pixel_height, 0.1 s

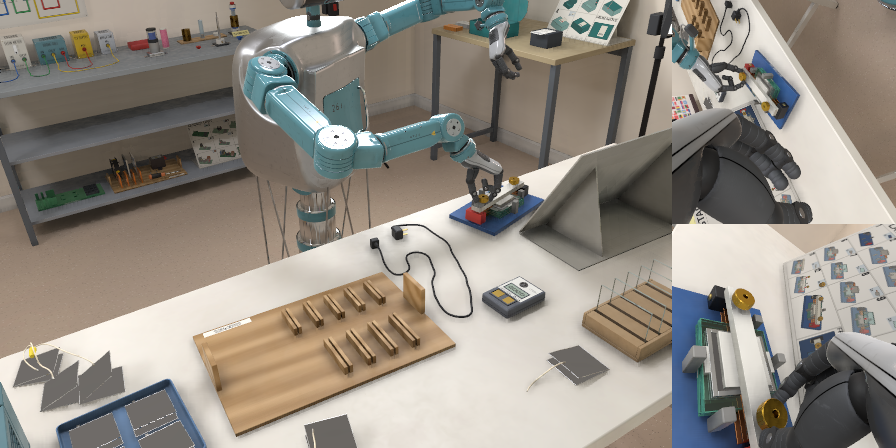R 332 713 1334, 0 100 0, 100 0 -4, 10, tips 12 29 124, 19 64 125, 6 44 69. L 499 514 1741, 67 73 -7, 48 -36 80, 22, tips 15 -28 124, 24 -65 125, 7 -66 125. Base. Camera 785, -3 50 87, 100 6 0

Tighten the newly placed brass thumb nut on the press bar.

R483196072500500500490t506504499i497496499m500500499 L515069271500500500499t500500500i500501500m500501500
